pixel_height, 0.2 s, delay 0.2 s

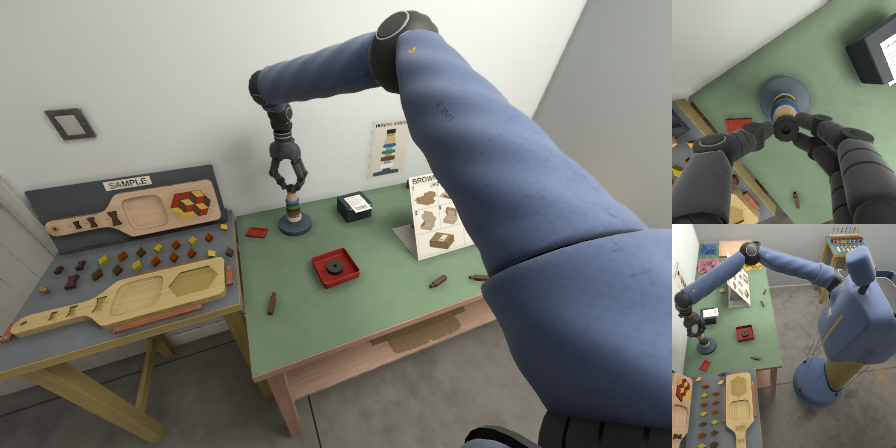R -176 502 846, 0 100 0, 97 0 -24, 23, tips 0 -23 177, 15 23 178, -15 23 178. Base. Head -17 39. Camera 700, 0 63 77, 100 0 0

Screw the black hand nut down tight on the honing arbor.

R289185196500601500485t500509497i500494499m500494499 E500500
